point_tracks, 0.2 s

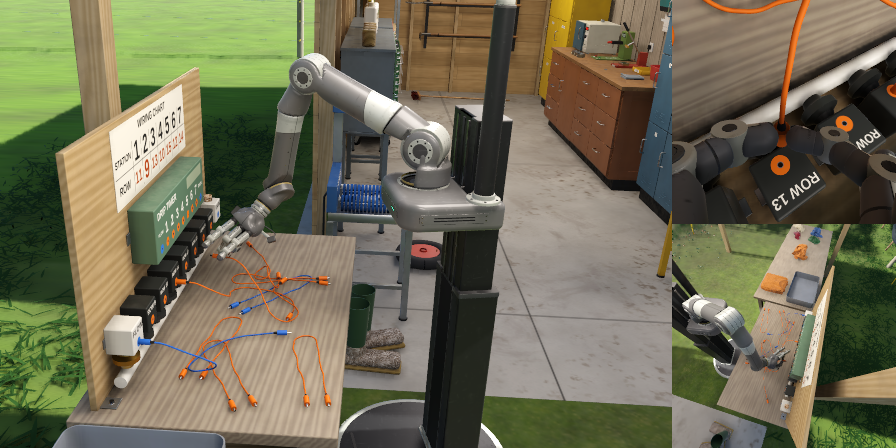R -357 97 2085, -63 76 -14, -4 -21 -98, 5, tips 0 -17 159, 30 101 174, 0 12 161, -30 98 175. Base. Camera 1005, 3 -93 -38
0: (245.3, 224.8, 2.102)
1: (220.9, 254.8, 2.097)
2: (219.2, 253.4, 2.072)
3: (0.000, -0.017, 0.159)
4: (0.030, 0.101, 0.174)
5: (0.000, 0.012, 0.161)
6: (-0.030, 0.098, 0.175)
base: (0.000, 0.000, 0.000)

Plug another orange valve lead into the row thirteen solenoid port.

0: (245.3, 224.8, 2.102)
1: (220.7, 254.6, 2.094)
2: (219.4, 253.5, 2.075)
3: (0.000, -0.005, 0.151)
4: (0.030, 0.097, 0.176)
5: (0.000, -0.006, 0.150)
6: (-0.030, 0.094, 0.176)
